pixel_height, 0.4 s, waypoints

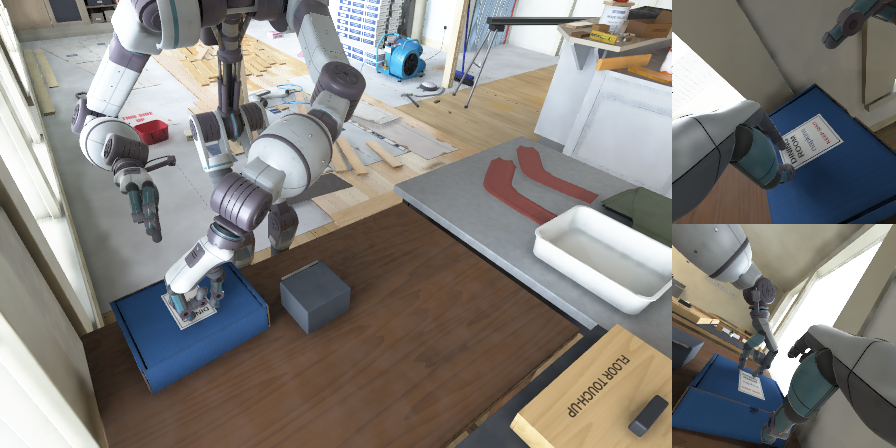R -386 568 687, 30 72 -63, 30 -70 -65, 85, tips 21 -13 152, 22 129 153, 9 54 93. L -251 638 541, 4 100 4, 80 -6 60, 14, tips 22 -36 153, 22 -87 155, 9 -54 93. Base. Camera 736, 2 61 79, 100 -3 0

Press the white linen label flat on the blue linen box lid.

R152232167500500500501t501500501i500501500m500500500 L204315091500499499499t500500500i499501501m500500501 B500500500
